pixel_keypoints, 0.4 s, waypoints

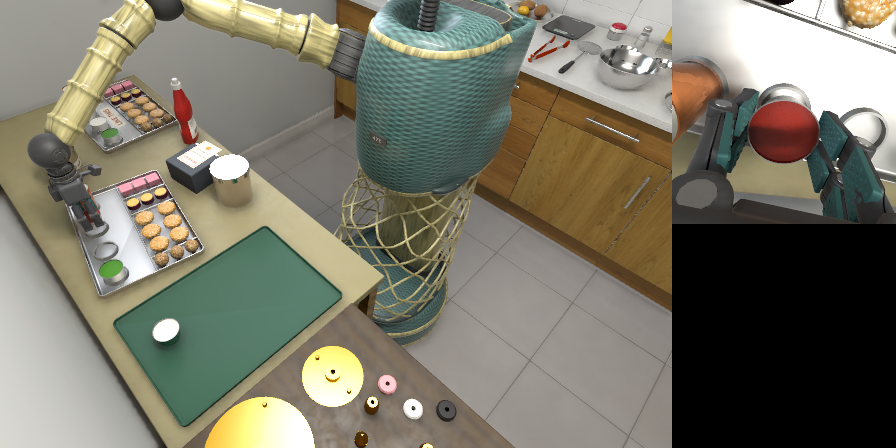R -699 -22 1173, -2 67 74, 57 62 -54, 58. Base. Camera 938, 2 -67 -74

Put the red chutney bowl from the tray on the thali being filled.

R238450515253482516261511511 B500500500
